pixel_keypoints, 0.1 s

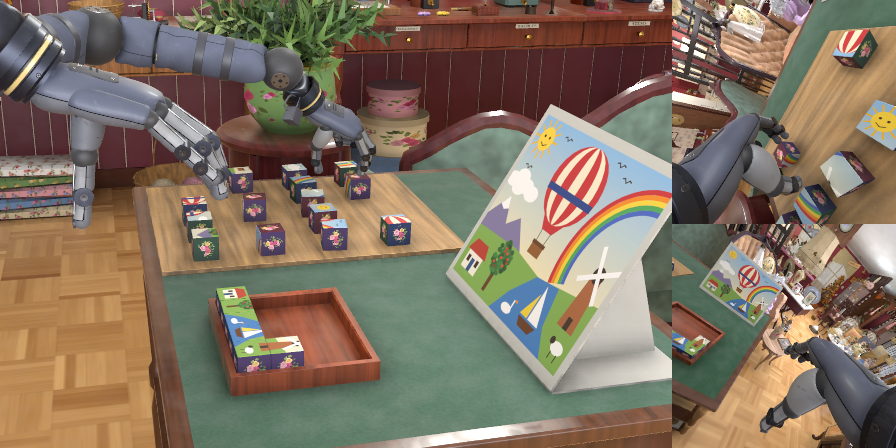R -163 -23 816, 19 90 38, 95 -26 15, 96, tips 15 -12 123, 21 106 124, 4 106 125, -13 107 122, -28 104 102. L 7 -104 1706, -3 76 65, -100 0 -4, 60, tips 15 -9 125, 24 -84 125, 6 -84 125, -10 -41 66, -21 -39 59. Camera 578, 2 -94 -35

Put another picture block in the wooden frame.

R275260500 L513322533486400531528398537t500500500i500500500m500500500r500500499l500500500
